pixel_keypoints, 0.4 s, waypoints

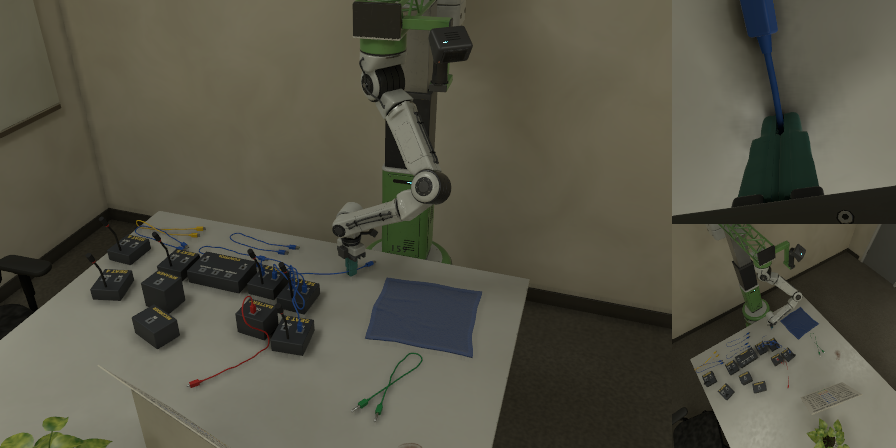R 54 164 2252, 3 85 52, 63 39 -67, 4. Base. Camera 1314, -3 -86 -51

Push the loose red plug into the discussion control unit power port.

R514526500509564504520574495 B500500500
